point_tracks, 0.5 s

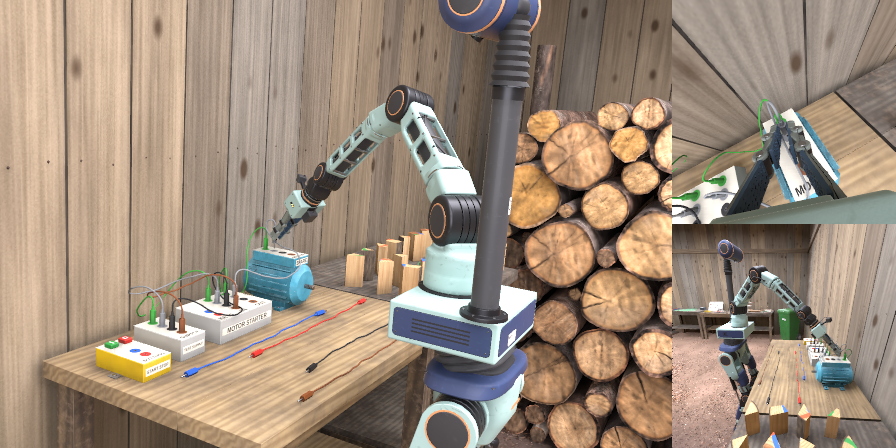R -173 27 2063, -54 56 62, 71 -8 70, 13. Base. Camera 646, 6 -98 -19
0: (298.1, 209.1, 1.988)
1: (273.6, 232.6, 2.051)
2: (282.0, 231.6, 2.074)
base: (0.000, 0.000, 0.000)

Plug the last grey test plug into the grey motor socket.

0: (296.4, 212.1, 1.981)
1: (272.5, 234.9, 2.048)
2: (279.4, 234.0, 2.066)
